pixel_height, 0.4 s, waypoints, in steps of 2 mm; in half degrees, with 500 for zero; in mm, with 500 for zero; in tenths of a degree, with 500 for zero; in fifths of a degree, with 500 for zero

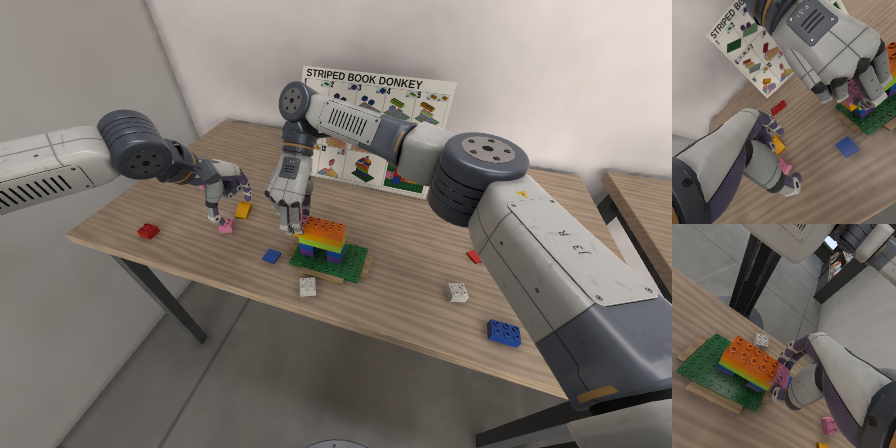R -73 397 395, 2 100 -1, -31 0 -95, 30, tips 15 23 124, 23 68 125, 6 68 125, -10 43 56, -22 42 51. L -217 382 423, 0 100 0, -43 0 -90, 46, tips 16 -6 122, 15 -90 125, 6 -44 74, -10 -40 66, -22 -39 59. Base. Head -2 46. Camera 1245, 0 71 70, 100 0 0

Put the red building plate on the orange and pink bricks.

R320212444500525500518t500492500i500510500m500511500r500498507l500498505 L261180425500500500486t500493490i500509486m501500500r500499499l500500499 B500500500
